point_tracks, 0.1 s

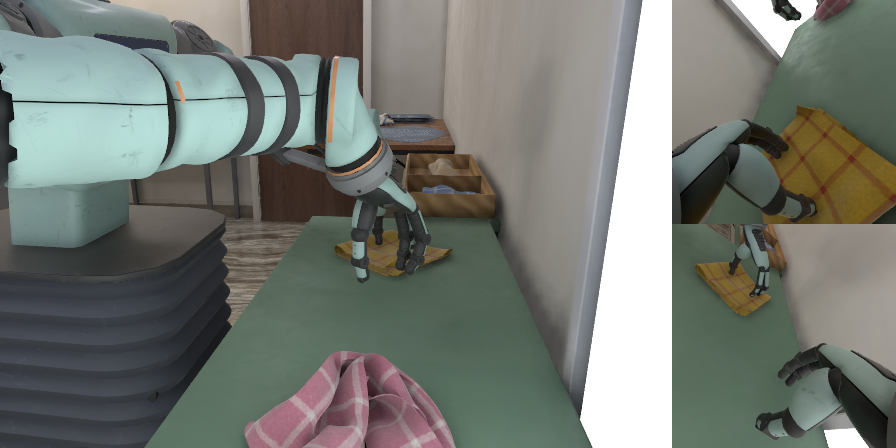R 53 47 558, -3 97 26, 80 -13 59, 46, tips 13 10 104, 18 69 105, 3 69 105. L 98 33 841, 1 96 28, -65 -21 73, 60, tips 13 -3 104, 18 -75 105, 3 -75 105. Base. Camera 297, -1 -96 -29
0: (390.5, 156.7, 0.526)
1: (360.4, 271.5, 0.538)
2: (405.2, 260.8, 0.577)
3: (0.013, 0.010, 0.104)
4: (0.018, 0.069, 0.105)
5: (0.003, 0.069, 0.105)
10: (395.6, 171.3, 0.807)
11: (377.0, 237.5, 0.870)
12: (412.5, 248.9, 0.812)
13: (0.013, -0.003, 0.104)
14: (0.018, -0.075, 0.105)
15: (0.003, -0.075, 0.105)
base: (0.000, 0.000, 0.000)

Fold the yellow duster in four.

0: (390.4, 156.6, 0.526)
1: (360.4, 271.4, 0.538)
2: (405.0, 260.7, 0.577)
3: (0.013, 0.011, 0.104)
4: (0.018, 0.068, 0.105)
10: (395.6, 172.9, 0.808)
11: (377.0, 239.0, 0.871)
12: (412.4, 250.4, 0.812)
